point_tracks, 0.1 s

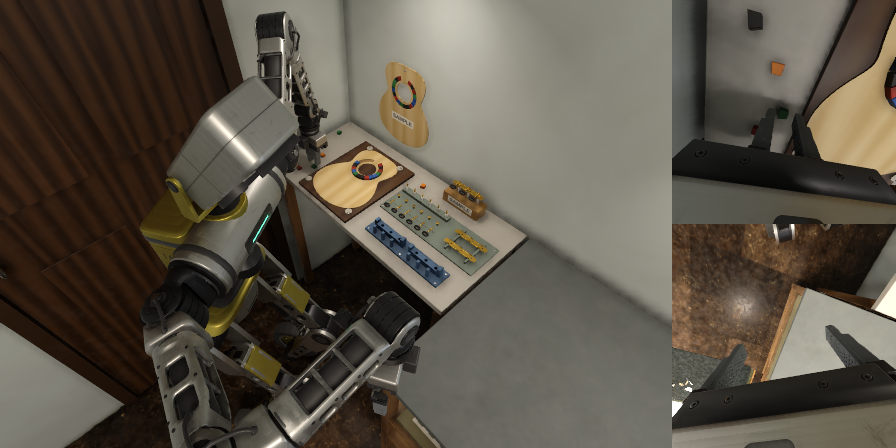R 93 267 723, 8 65 76, 31 -74 60, 110. L -76 -223 1414, 8 65 76, 70 50 -50, 25. Base. Camera 950, -8 -65 -76
0: (389.5, 345.4, 0.632)
1: (378.7, 411.0, 0.684)
2: (396.1, 340.3, 0.762)
10: (308.8, 130.0, 1.323)
11: (317.6, 161.2, 1.403)
12: (308.8, 155.7, 1.426)
base: (0.000, 0.000, 0.000)

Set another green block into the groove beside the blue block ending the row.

0: (389.6, 345.3, 0.632)
1: (378.7, 411.0, 0.684)
2: (396.1, 340.3, 0.762)
10: (309.3, 132.9, 1.333)
11: (317.9, 163.7, 1.413)
12: (309.3, 158.2, 1.436)
